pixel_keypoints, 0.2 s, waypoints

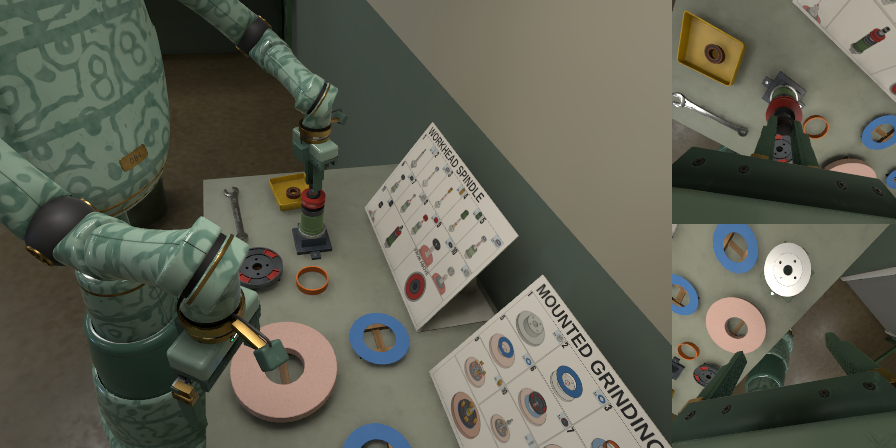R -139 194 571, -6 74 67, -39 60 -70, 110. L -51 -96 1037, -5 74 67, 59 57 -58, 20. Base. Camera 811, 6 -74 -67

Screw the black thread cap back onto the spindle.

R379641500 L478371503480442508474435497 B500500500
